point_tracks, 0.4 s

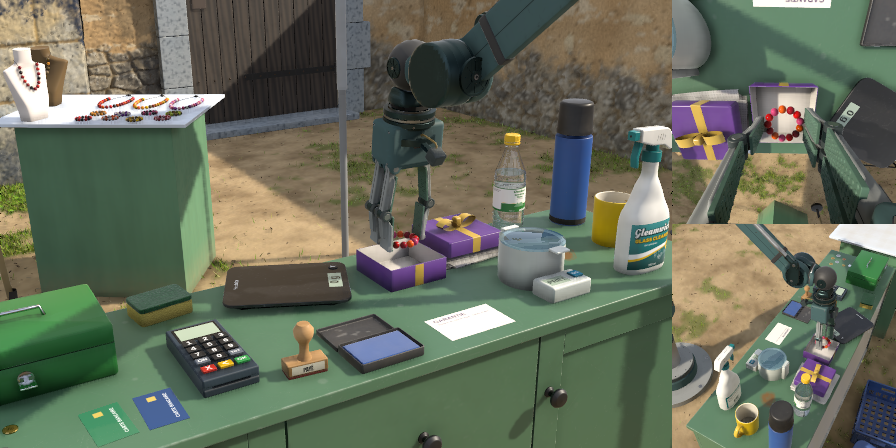R 118 11 1409, -3 90 43, -88 18 -44, 68. Camera 580, -2 -94 -34
0: (404.2, 167.7, 1.358)
1: (419.7, 224.8, 1.428)
2: (379.4, 233.6, 1.389)

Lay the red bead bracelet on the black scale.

0: (379.8, 168.2, 1.345)
1: (395.2, 225.9, 1.416)
2: (356.8, 234.8, 1.377)
